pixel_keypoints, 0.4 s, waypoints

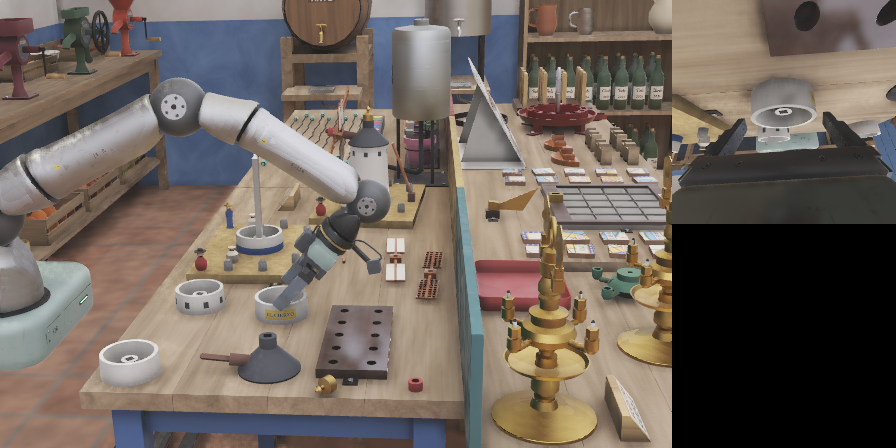R -91 117 1602, -66 70 27, -7 31 -95, 110. Base. Camera 647, -3 -95 -31

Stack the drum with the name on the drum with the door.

R487547505449593505439636506 B500500500
